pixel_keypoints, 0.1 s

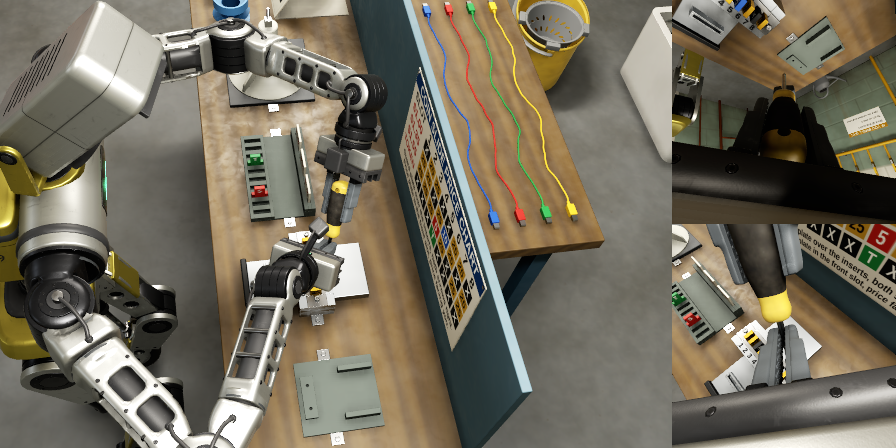R -16 42 1308, 34 -25 91, 92 31 -26, 5. L 2 -23 1293, -21 92 34, 75 38 -55, 33. Base. Camera 2166, 8 -53 -85

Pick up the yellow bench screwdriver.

R464565500478528503503540497 L515381500505482507496476493 B500500500
